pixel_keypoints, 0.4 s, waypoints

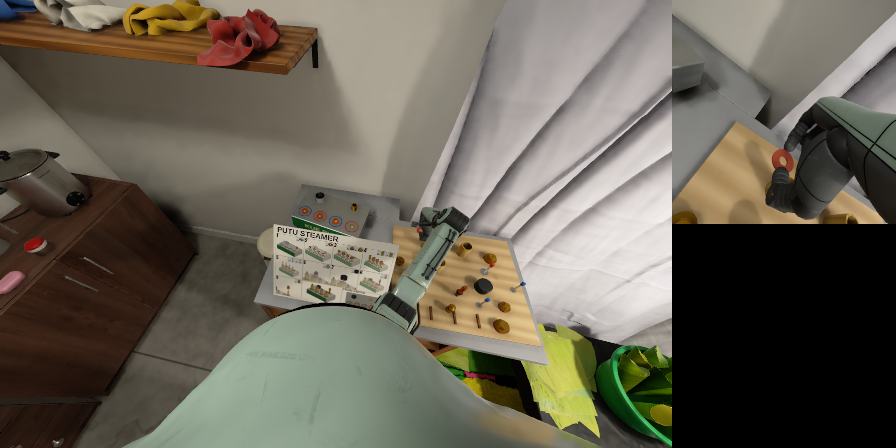R 353 29 947, -1 60 80, 19 -79 59, 15, tips 23 32 129, 23 79 131, 8 54 78, -13 51 69. Base. Camera 1668, 2 -60 -80

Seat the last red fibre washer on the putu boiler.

R576468484568501491566495481t500502499i500495498m500500500r500500500
